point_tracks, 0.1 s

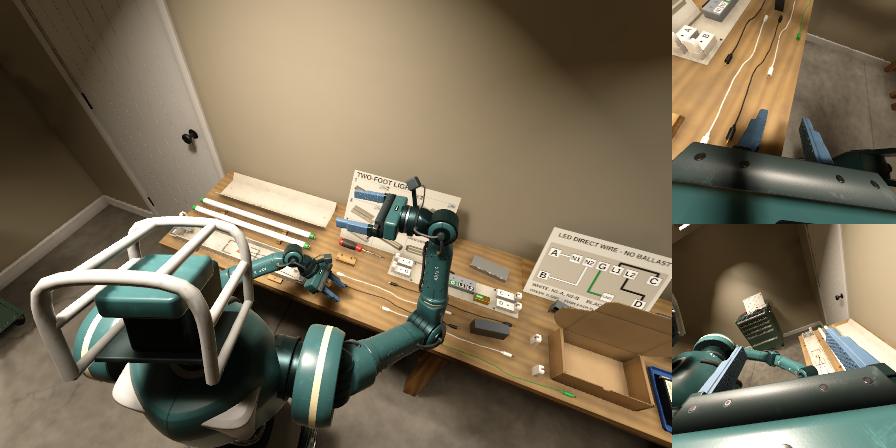R 35 -38 710, -92 -21 32, 38 -59 71, 110. L 9 232 1040, 70 63 34, -32 70 -64, 45. Base. Camera 1050, 1 -65 -76
0: (400.9, 217.5, 0.671)
1: (339.6, 223.2, 0.664)
2: (359.1, 192.5, 0.756)
10: (312.4, 270.5, 0.999)
11: (334.5, 298.9, 1.019)
12: (340.6, 282.8, 1.061)
base: (0.000, 0.000, 0.000)

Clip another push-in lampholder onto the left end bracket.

0: (401.3, 217.7, 0.671)
1: (340.1, 223.4, 0.664)
2: (359.5, 192.6, 0.756)
10: (312.6, 270.5, 0.999)
11: (334.7, 298.9, 1.019)
12: (340.7, 282.9, 1.061)
base: (0.000, -0.032, -0.010)
